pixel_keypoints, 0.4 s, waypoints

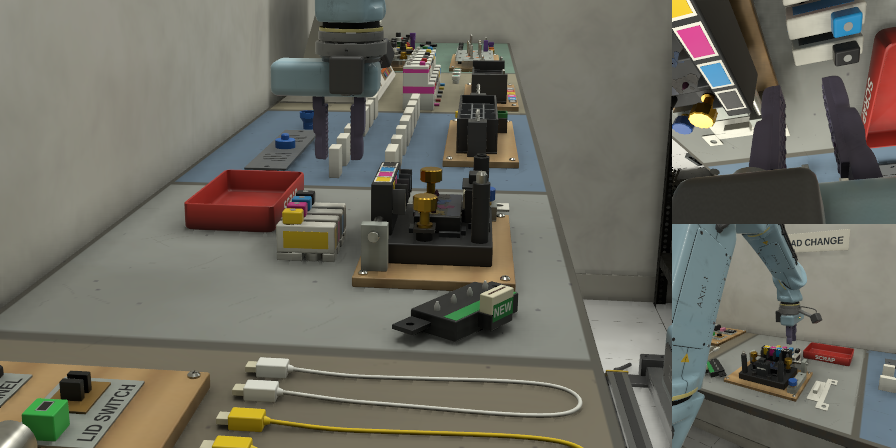R 15 -78 988, 0 96 27, -99 -4 13, 24. Base. Camera 1141, -1 -96 -27

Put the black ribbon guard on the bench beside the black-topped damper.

R649180445667371447622370447 B500500500
